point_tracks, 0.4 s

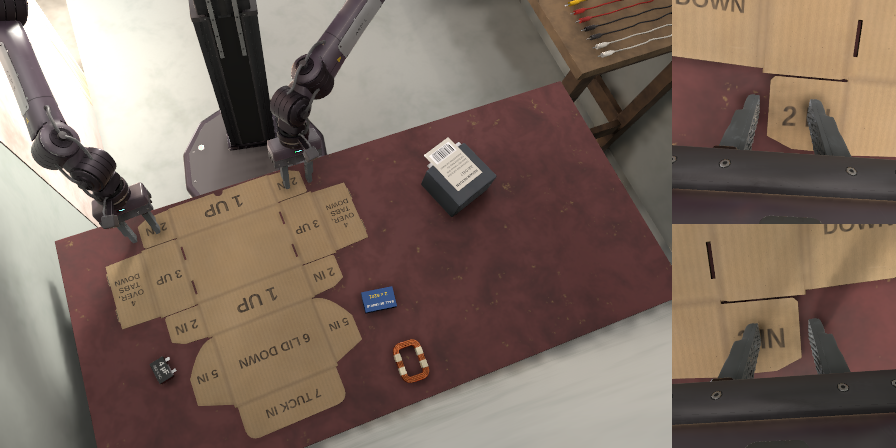R -428 18 1190, 19 59 78, -93 37 -6, 44. L -90 -104 1248, 1 66 75, -92 30 -25, 44. Base. Camera 1975, 3 -35 -94
0: (115.7, 197.1, 1.097)
1: (156.7, 225.6, 1.192)
2: (129.6, 236.4, 1.189)
10: (293.0, 138.6, 1.158)
11: (283.7, 182.4, 1.240)
12: (309.3, 174.6, 1.256)
base: (0.000, 0.000, 0.000)

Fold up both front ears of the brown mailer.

0: (119.8, 196.8, 1.099)
1: (160.6, 225.1, 1.194)
2: (133.5, 235.9, 1.191)
10: (289.7, 140.2, 1.158)
11: (280.4, 183.8, 1.240)
12: (306.0, 176.0, 1.256)
